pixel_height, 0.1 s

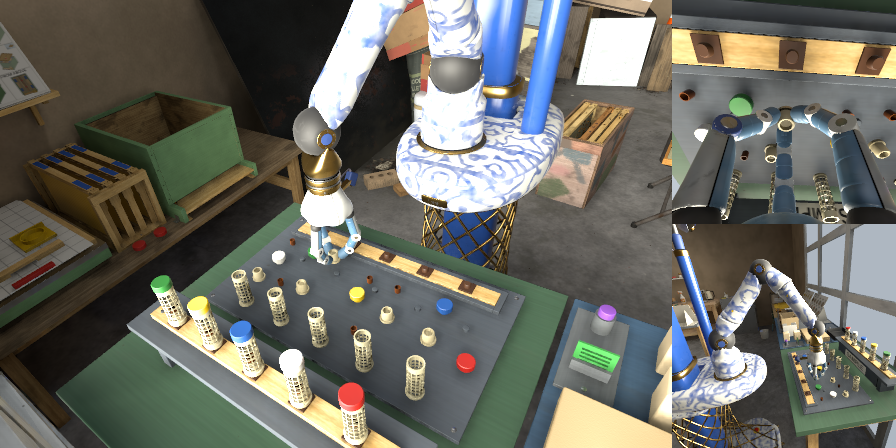R -55 529 613, 0 100 1, 48 0 -88, 14, tips 0 -13 146, 14 8 146, -13 8 146. Base. Camera 566, -5 60 80, 100 9 0

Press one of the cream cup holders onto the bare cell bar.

R343236050500500500486t500510495i487493493m513492493 B500500500
